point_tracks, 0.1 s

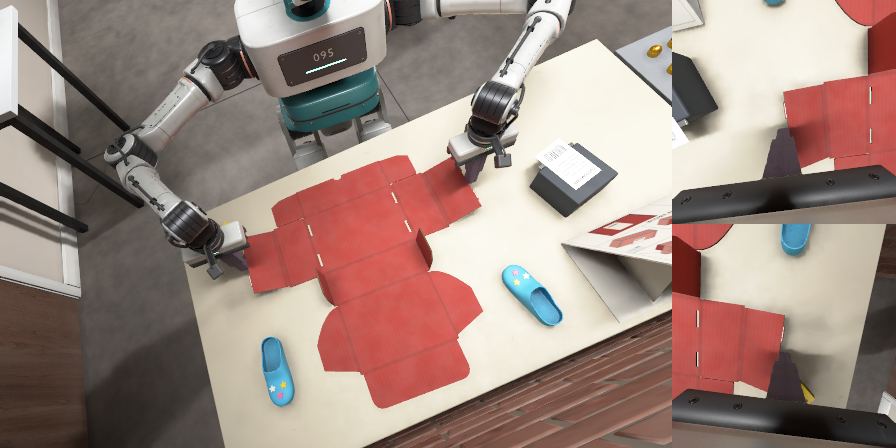R -229 99 889, 16 40 90, -94 35 1, 0. L 325 -114 879, 18 39 91, -93 37 3, 0. Base. Camera 1673, -17 -39 -91
0: (218.9, 247.0, 0.780)
1: (244.6, 262.1, 0.889)
2: (236.9, 265.1, 0.889)
10: (478.9, 146.8, 0.771)
11: (466.1, 177.0, 0.879)
12: (473.9, 173.9, 0.879)
base: (0.000, 0.000, 0.000)

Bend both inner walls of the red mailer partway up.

0: (222.1, 240.9, 0.761)
1: (248.5, 256.9, 0.869)
2: (240.7, 259.9, 0.869)
10: (473.0, 144.1, 0.752)
11: (460.1, 175.5, 0.860)
12: (468.1, 172.5, 0.860)
